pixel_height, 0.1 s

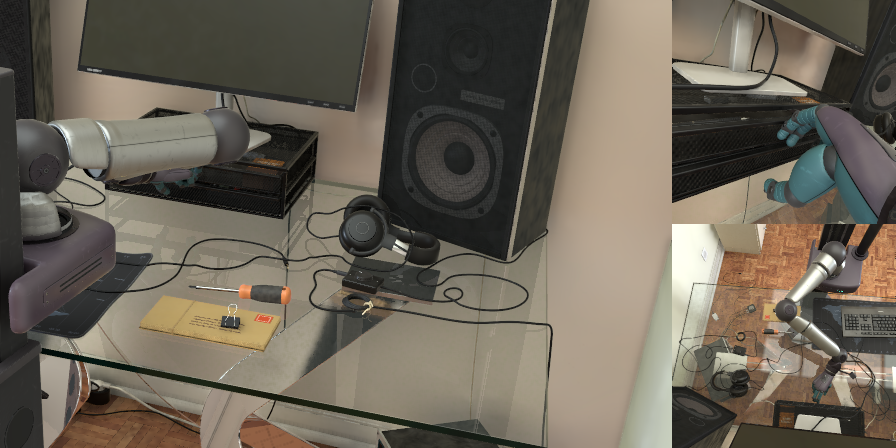R -287 729 1887, 14 76 63, 78 -48 41, 52, tips 15 13 124, 24 81 125, 6 80 125, -10 40 66, -22 39 59. Camera 796, 3 39 92, 100 -9 0

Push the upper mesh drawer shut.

R179181066500500500501t500499500i501502500m500500500r500499500l500500500
